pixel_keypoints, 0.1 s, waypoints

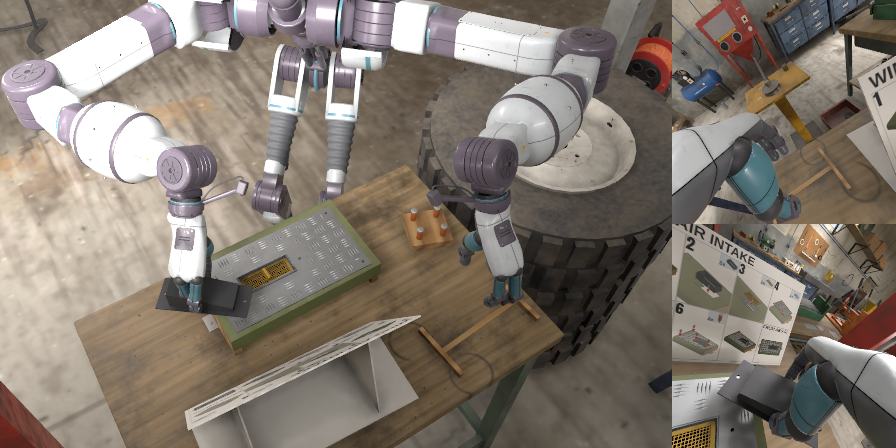R -264 130 1297, -1 63 77, -12 77 -63, 32, tips 21 22 153, 22 94 155, 9 56 78. L 273 101 1249, -9 49 87, -52 -77 37, 68, tips 22 -13 153, 33 -102 155, 9 -102 154. Base. Camera 1255, 0 -61 -79

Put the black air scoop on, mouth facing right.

R374525511383569507383592514t502527494i504473494m500500501 L662535500628549501658608499t499500500i500500500m500500500 B500500500
